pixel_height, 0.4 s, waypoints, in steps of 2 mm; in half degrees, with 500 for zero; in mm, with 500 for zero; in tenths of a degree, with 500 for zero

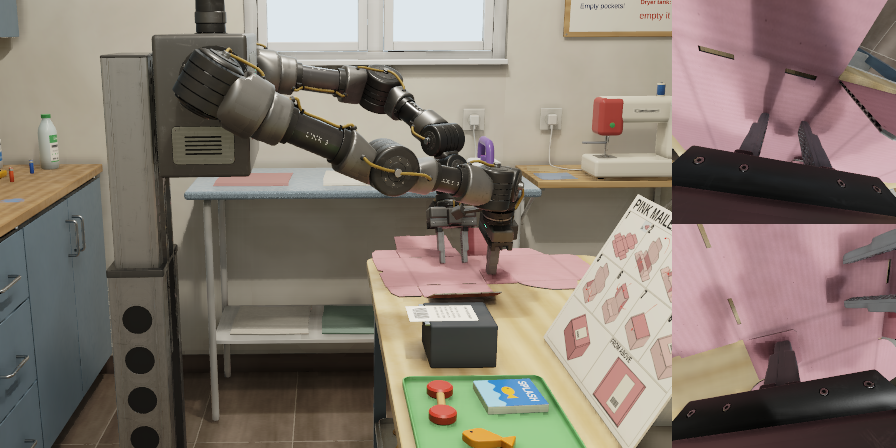R 344 521 1768, -2 97 23, -9 -23 97, 0. L 274 527 1873, 3 94 -34, 100 0 10, 42. Base. Camera 1385, 0 23 97, 100 1 0

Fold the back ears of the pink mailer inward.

R491251450490500500501 L452261424500500500500 B500500500
